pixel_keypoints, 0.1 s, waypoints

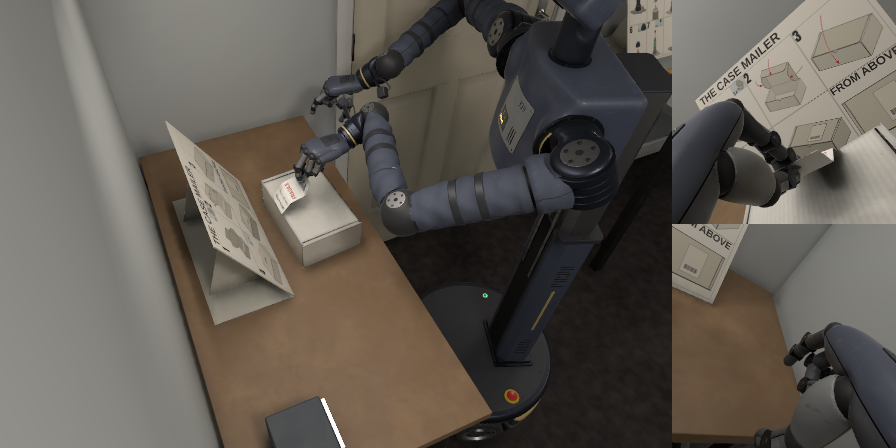R -24 -310 1514, -35 63 69, -94 -20 -29, 47, tips 15 4 124, 15 89 125, 6 43 74, -10 40 66, -22 39 60. L -81 -117 1309, -42 75 51, 77 0 64, 0, tips 15 -39 124, 23 -49 125, 6 -51 125, -10 -43 56, -22 -42 51. Base. Camera 1068, 1 -66 -75

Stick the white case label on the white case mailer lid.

R506284499501340499481332500t500500500i500500500m500500500r500500500l500500500 L495378525478437524472436524t503486495i500502498m500506497r500501500l501501500 B500500500
